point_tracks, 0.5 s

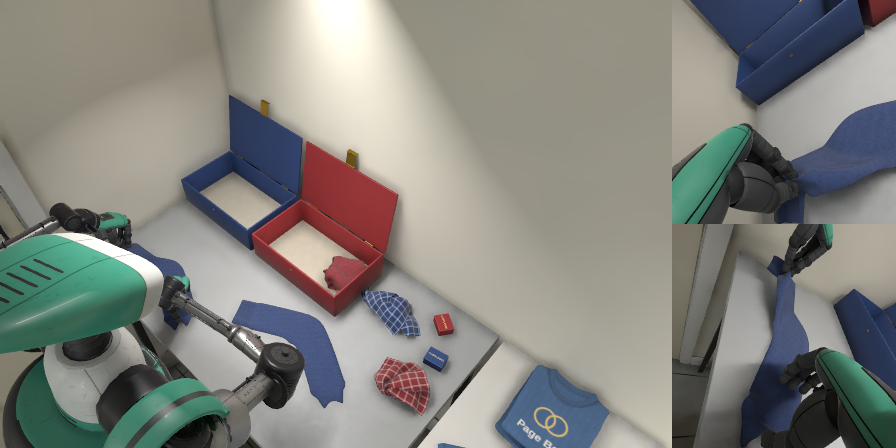R -434 226 1409, 2 69 72, -35 -67 65, 58, tips 15 10 124, 21 83 126, 4 83 125, -13 84 121, -28 86 109. L -614 59 1513, 0 69 73, -55 61 -57, 0, tips 16 -37 125, 22 -51 126, 4 -49 127, -12 -47 122, -28 -48 109. Base. Camera 1205, -1 -69 -73
0: (163.1, 279.3, 1.322)
1: (176.6, 317.9, 1.383)
2: (172.4, 295.4, 1.434)
3: (0.015, 0.010, 0.124)
4: (0.021, 0.083, 0.126)
5: (0.004, 0.083, 0.125)
6: (-0.013, 0.084, 0.121)
7: (-0.028, 0.086, 0.109)
10: (111.0, 214.3, 1.426)
11: (121.2, 245.3, 1.508)
12: (126.6, 241.0, 1.519)
13: (0.016, -0.037, 0.125)
14: (0.022, -0.051, 0.126)
15: (0.004, -0.049, 0.127)
16: (-0.012, -0.047, 0.122)
17: (-0.028, -0.048, 0.109)
base: (0.000, 0.000, 0.000)

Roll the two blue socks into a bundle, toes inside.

0: (163.0, 281.9, 1.331)
1: (176.6, 320.1, 1.392)
2: (172.0, 297.8, 1.443)
3: (0.015, 0.010, 0.125)
4: (0.021, 0.083, 0.125)
7: (-0.027, 0.086, 0.109)
13: (0.017, -0.059, 0.118)
14: (0.020, -0.038, 0.121)
15: (0.005, -0.042, 0.123)
